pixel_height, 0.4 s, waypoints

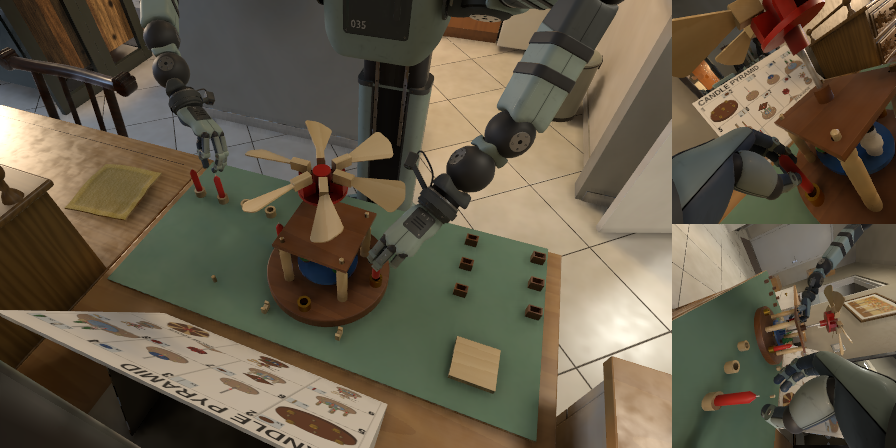R -268 532 635, -6 88 -46, 78 -25 -57, 26, tips 13 20 104, 20 58 105, 5 58 105, -8 33 56. L 61 542 400, -37 93 2, 60 22 77, 7, tips 12 -30 104, 20 -50 105, 6 -49 105, -8 -36 47. Base. Camera 646, -2 75 66, 100 2 0

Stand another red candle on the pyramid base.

R211164114t500501500i500500500m500500500r501500500 L380259100497500498493t501490497i498505498m500505498r500500500 B500500500
